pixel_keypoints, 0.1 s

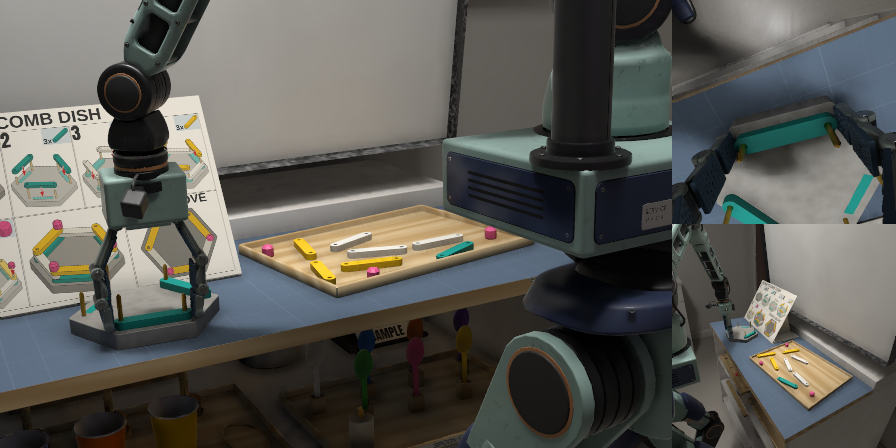R -229 108 1091, 1 94 33, -94 12 -33, 97. Base. Camera 416, -4 -97 -26

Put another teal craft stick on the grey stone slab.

R310493500368616502265640498
